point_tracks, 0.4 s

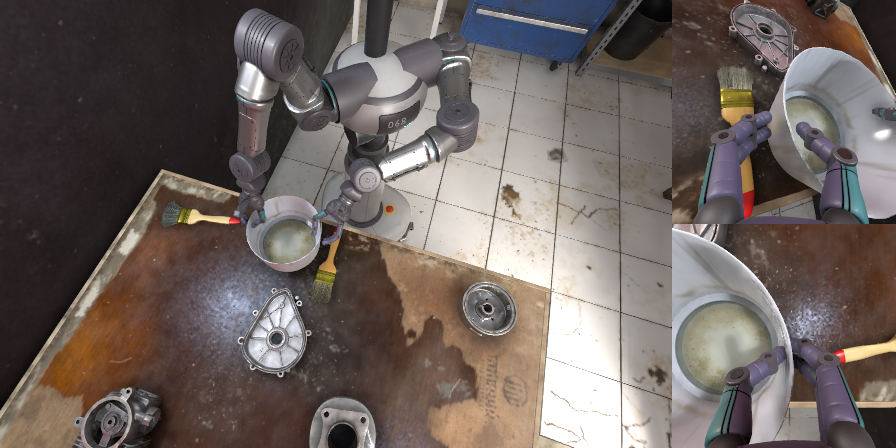R -197 1 784, -15 72 68, -97 -23 4, 0, tips 0 -3 94, 8 4 96, -8 4 96. L -35 27 763, -56 76 32, -82 -57 -8, 19, tips 0 16 96, 8 -15 97, -8 -15 97. Camera 796, -1 -42 -91
0: (250.0, 182.8, 0.702)
1: (255.5, 224.6, 0.783)
2: (247.3, 222.6, 0.784)
3: (0.000, -0.003, 0.094)
4: (0.008, 0.004, 0.096)
5: (-0.008, 0.004, 0.096)
10: (349.7, 193.6, 0.724)
11: (312.6, 230.1, 0.761)
12: (326.7, 239.8, 0.764)
13: (0.000, 0.016, 0.096)
14: (0.008, -0.015, 0.097)
15: (-0.008, -0.015, 0.097)

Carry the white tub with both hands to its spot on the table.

0: (250.0, 182.8, 0.702)
1: (255.6, 224.5, 0.783)
2: (247.4, 222.6, 0.784)
3: (0.000, 0.026, 0.067)
4: (0.008, -0.025, 0.070)
5: (-0.008, -0.024, 0.072)
10: (349.4, 195.3, 0.731)
11: (315.1, 233.1, 0.768)
12: (324.3, 239.4, 0.770)
13: (0.000, 0.008, 0.096)
14: (0.008, -0.008, 0.097)
15: (-0.008, -0.008, 0.097)
